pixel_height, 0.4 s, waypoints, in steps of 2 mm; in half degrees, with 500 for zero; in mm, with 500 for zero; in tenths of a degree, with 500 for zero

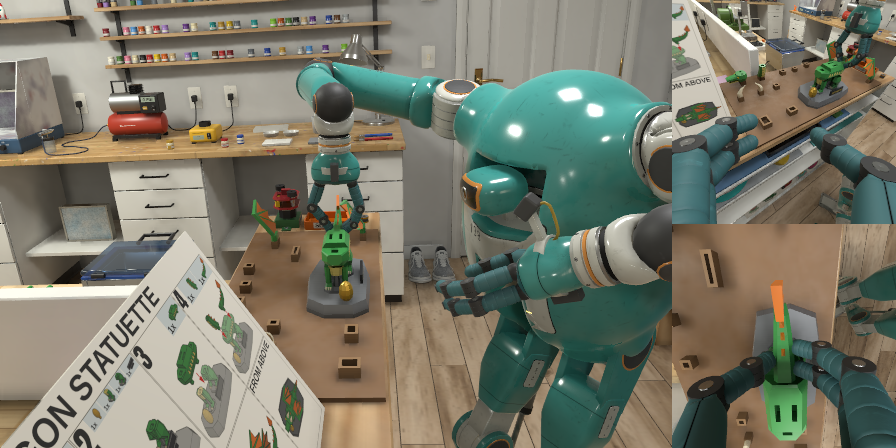R -18 377 978, -2 100 -1, 100 2 -4, 13, tips 0 -16 144, 12 14 145, -12 15 145. L 139 311 593, -69 43 58, 62 -4 78, 50, tips 0 34 146, 12 -33 147, -12 -33 147. Base. Camera 1372, -2 36 93, 100 5 0

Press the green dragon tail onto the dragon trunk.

R336224499501500499487t500527486i500481492m500478491 L462281531t500500500i500500500m500500500 B500500500
